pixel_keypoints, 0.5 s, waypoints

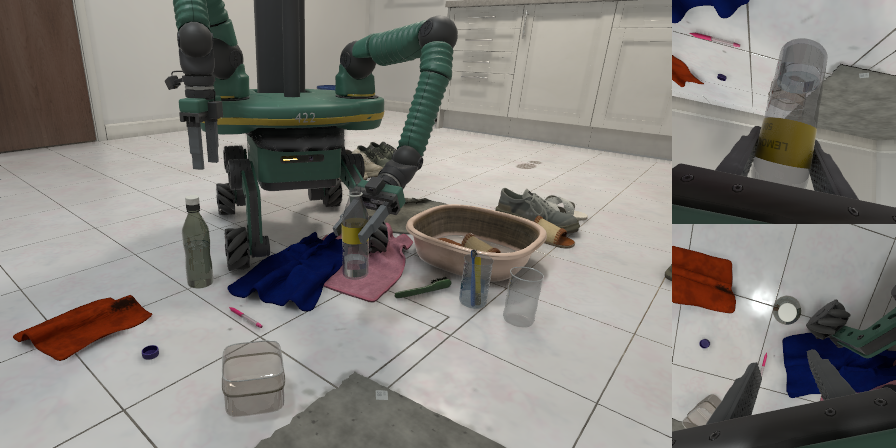R -304 -148 1066, -2 93 36, 23 -35 91, 60. L 32 17 983, -55 66 -51, 79 21 -57, 56. Base. Camera 600, 2 -93 -36

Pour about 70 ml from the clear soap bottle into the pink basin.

R388295448382384450402374451 L575421573573474579546473570 B500500500
